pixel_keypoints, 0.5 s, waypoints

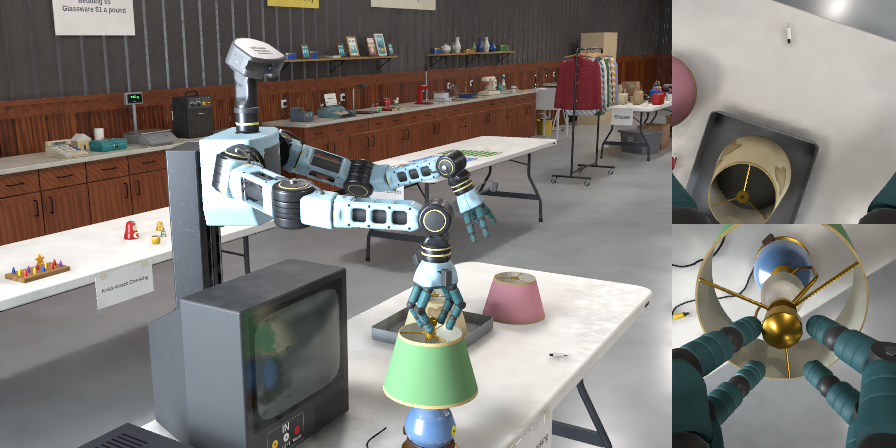R 204 201 1608, 2 97 22, 93 -10 35, 29, tips 18 -22 131, 19 23 131, -19 22 131, -19 -22 131. L 421 28 2193, 45 89 6, -29 21 -93, 112, tips 19 94 113, 19 -94 113, -19 -94 113, -19 93 114. Base. Camera 857, -2 -98 -22

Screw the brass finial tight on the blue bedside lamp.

R602558508599647497604634517t500498500i500502500m500502500r500497500 L629457500645522500651506500t500500499i500499500m500499499r500501499 B500500500
